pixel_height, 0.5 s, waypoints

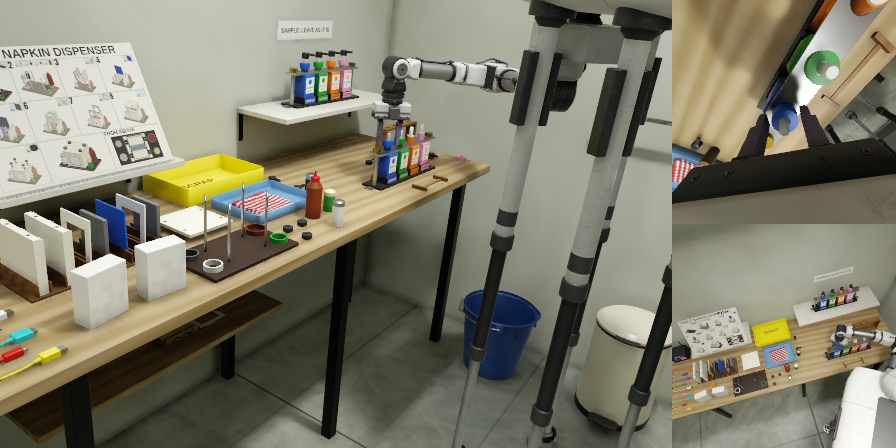R 196 445 1807, 0 100 -1, 99 0 16, 43. Base. Camera 581, 3 38 93, 100 -8 0

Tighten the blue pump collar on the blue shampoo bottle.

R387141136500500501457 B500500500
